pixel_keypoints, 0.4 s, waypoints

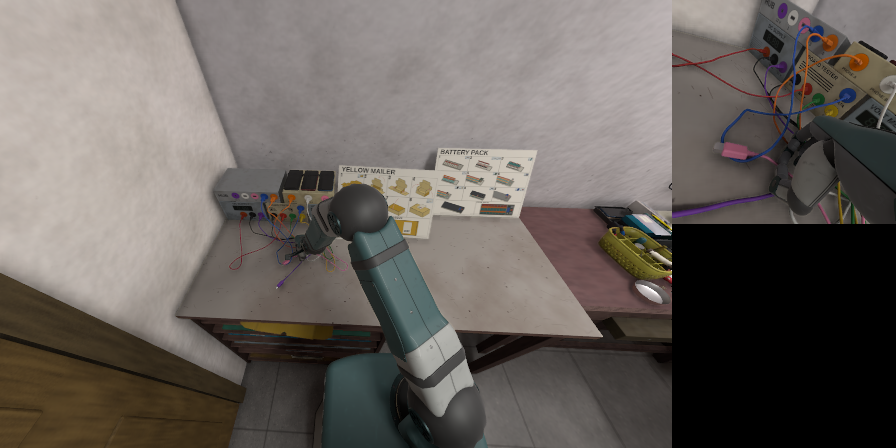R -148 129 918, -16 71 69, -31 -70 65, 0, tips 18 36 105, 20 49 107, 6 44 69. Base. Camera 757, 0 -68 -74

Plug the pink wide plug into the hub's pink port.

R466516499465548499464542499t500507498i501495497m500501496 B500500500
